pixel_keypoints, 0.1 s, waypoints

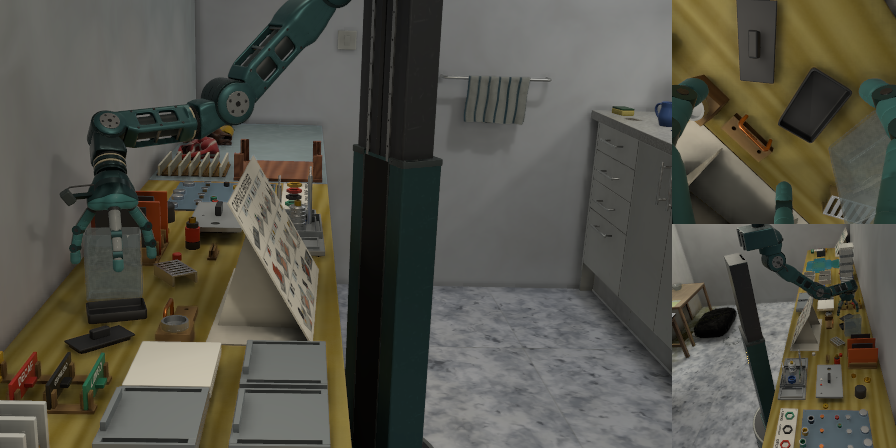R -410 62 1535, 2 99 12, -32 -11 94, 143, tips 0 -80 153, 69 40 153, -69 40 153. Base. Camera 620, 3 -96 -27

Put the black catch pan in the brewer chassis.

R277465503284572505277551501t500500499i500500500m500500500 B500500500
